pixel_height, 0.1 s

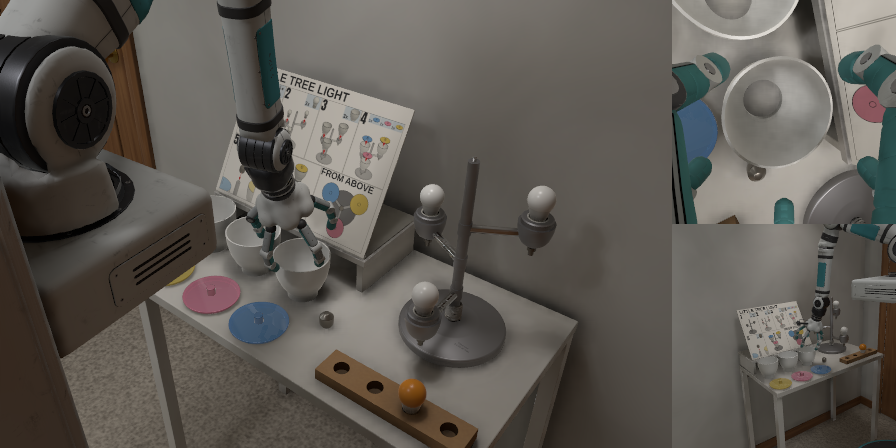R -74 698 1000, 15 93 35, 95 -4 -30, 124, tips 0 -70 147, 67 -22 147, 41 56 147, -41 57 147, -66 -21 147. Base. Camera 845, 0 55 83, 100 0 0

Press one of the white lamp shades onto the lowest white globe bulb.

R297240134480503509501t500500500i500500500m500500500r500500500l500500500 B500500500
